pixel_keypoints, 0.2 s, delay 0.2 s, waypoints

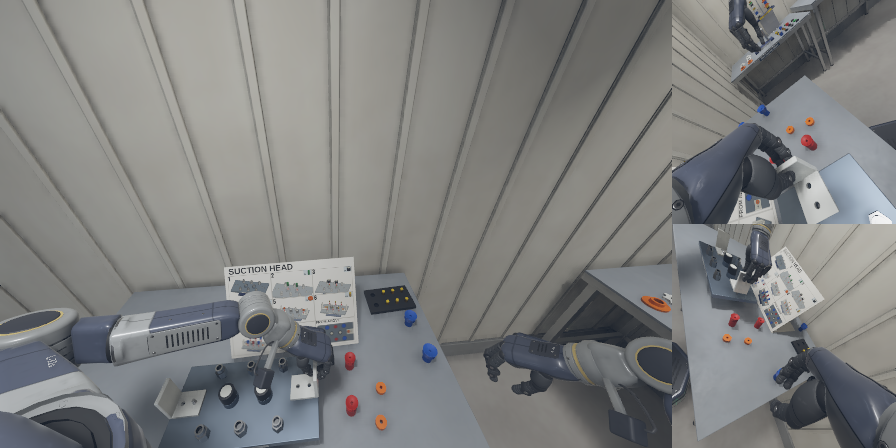R 354 325 465, 0 84 54, -71 -38 59, 23, tips 15 28 125, 23 66 126, 6 65 125, -10 40 66, -22 39 60. L -49 357 544, -3 86 52, -99 2 -10, 4, tips 15 -36 124, 24 -55 125, 6 -55 125, -10 -43 56, -22 -42 51. Base. Camera 766, 0 -84 -54

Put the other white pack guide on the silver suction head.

R695685501682746496656719503t500500500i500500500r500500500l500500500 L478677507476720507483719505t501488496i499506498m500505497r500501500l501501501 B500500500
